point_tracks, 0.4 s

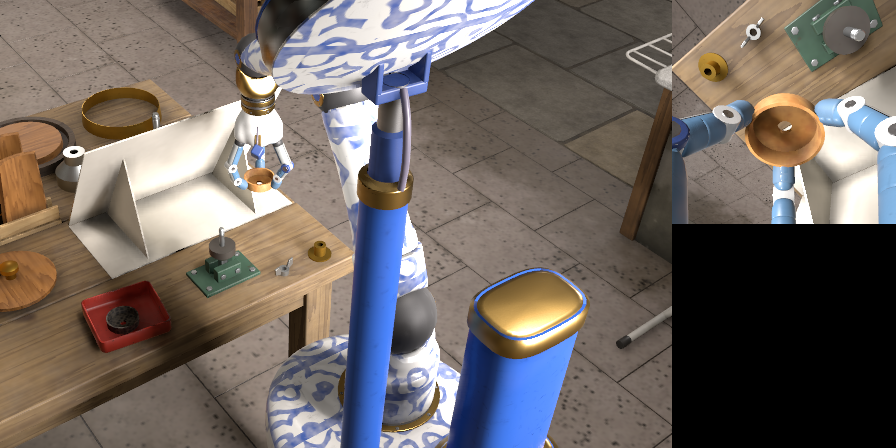R -142 -88 1668, -4 78 62, -89 -31 34, 51, tips 0 -32 146, 29 17 146, -30 17 146. Base. Camera 1968, 4 -78 -62
0: (257.5, 120.5, 1.593)
1: (275.1, 181.3, 1.656)
2: (242.4, 170.2, 1.680)
3: (0.000, -0.032, 0.146)
4: (0.029, 0.017, 0.146)
5: (-0.030, 0.017, 0.146)
base: (0.000, 0.000, 0.000)

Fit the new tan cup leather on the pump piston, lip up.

0: (223.7, 122.0, 1.541)
1: (240.3, 182.8, 1.608)
2: (212.3, 175.4, 1.622)
3: (0.000, -0.018, 0.142)
4: (0.012, 0.006, 0.140)
5: (-0.012, 0.007, 0.139)
